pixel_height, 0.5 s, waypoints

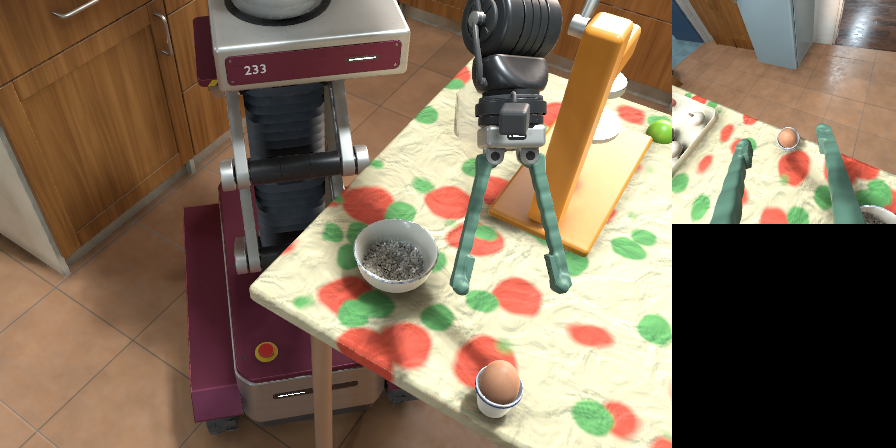R 180 544 427, 2 74 -68, -100 1 -1, 86. Camera 709, 0 73 68, 100 0 0

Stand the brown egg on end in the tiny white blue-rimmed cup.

done
